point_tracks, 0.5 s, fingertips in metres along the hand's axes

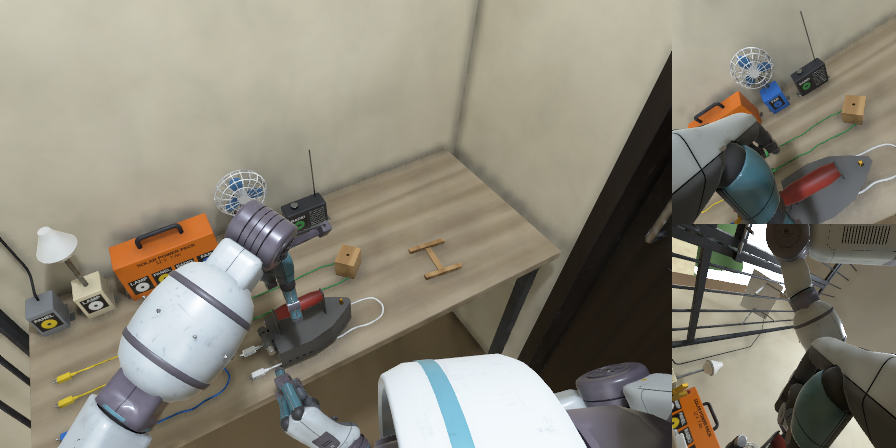R -99 286 858, -46 -65 60, -48 -39 -79, 0, tips 30 54 100, 26 60 154, 8 54 93. L -107 138 896, 17 81 55, 46 43 -78, 82, tips 22 12 152, 22 -128 153, 8 -53 97. Camera 927, -6 -68 -73
0: (310.2, 432.4, 0.785)
1: (285.9, 374.4, 0.866)
2: (279.9, 373.1, 0.850)
3 thumb: (0.030, 0.054, 0.100)
4 index: (0.026, 0.060, 0.154)
5 middle: (0.008, 0.054, 0.093)
10: (265.5, 244.9, 0.830)
11: (291.0, 307.4, 0.857)
12: (272.3, 279.0, 0.936)
13 thumb: (0.022, 0.012, 0.152)
14 index: (0.022, -0.128, 0.153)
15 middle: (0.008, -0.053, 0.097)

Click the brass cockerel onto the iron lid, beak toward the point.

0: (310.2, 432.7, 0.785)
1: (286.0, 374.7, 0.866)
2: (280.0, 373.3, 0.850)
3 thumb: (0.030, 0.055, 0.100)
4 index: (0.026, 0.058, 0.154)
10: (260.8, 244.2, 0.825)
11: (287.3, 304.6, 0.857)
12: (267.1, 280.7, 0.926)
13 thumb: (0.022, 0.006, 0.153)
14 index: (0.022, -0.119, 0.154)
15 middle: (0.008, -0.055, 0.093)
